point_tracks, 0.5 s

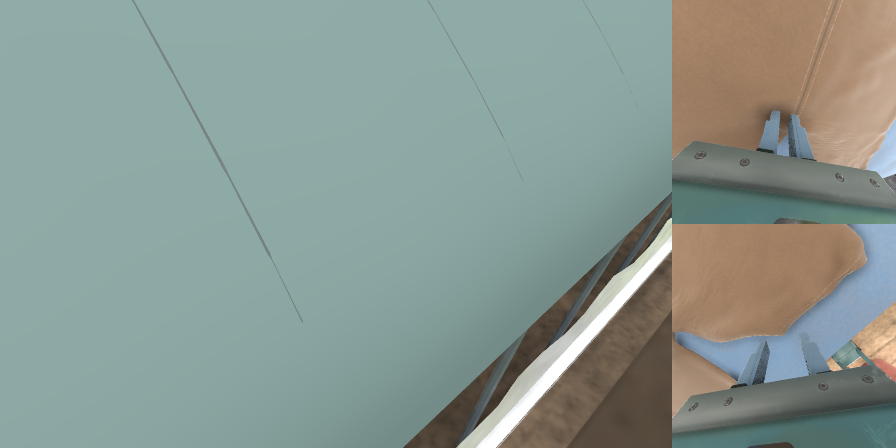R 62 -155 1678, -2 75 66, -100 -1 -1, 43. L 312 -77 1693, -28 85 44, -72 11 -68, 13. Base. Camera 1065, 2 -75 -66
0: (351.9, 158.5, 1.600)
1: (358.4, 184.3, 1.679)
2: (342.6, 184.1, 1.678)
10: (423.5, 176.9, 1.640)
11: (410.0, 204.1, 1.682)
12: (414.9, 203.4, 1.705)
base: (0.000, 0.000, 0.000)

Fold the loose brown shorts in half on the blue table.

0: (351.5, 163.3, 1.613)
1: (357.6, 190.2, 1.684)
2: (342.7, 186.9, 1.699)
10: (423.4, 178.2, 1.644)
11: (409.7, 205.3, 1.686)
12: (414.8, 204.5, 1.709)
